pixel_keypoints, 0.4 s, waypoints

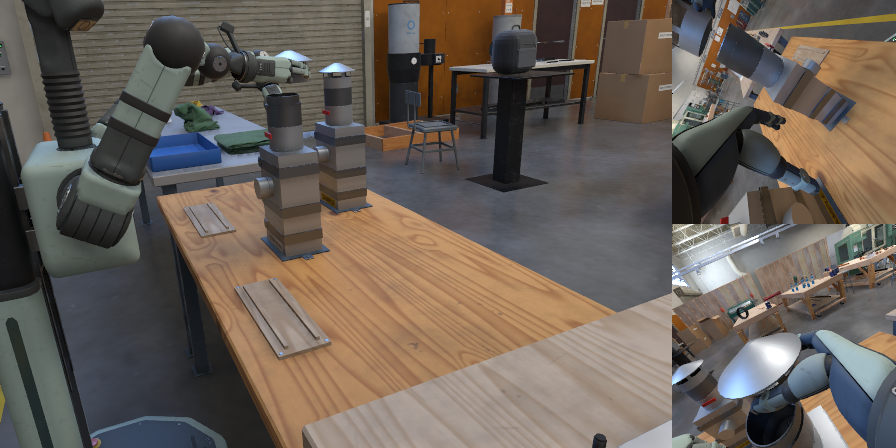R -111 -351 1194, 26 -7 96, 97 5 -25, 76, tips 12 -6 105, 20 83 105, 5 83 105, -9 37 47. L -169 -282 1484, 15 92 37, -42 -28 86, 81, tips 12 10 103, 20 -87 105, 5 -89 106, -9 -34 55. Base. Camera 521, -4 -94 -34

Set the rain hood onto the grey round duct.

R424268521427285517460285521t501528502i499486502m501488500r500499500 L433290498435350499447356499t499498501i499500500m500500500r500500499 B500500500
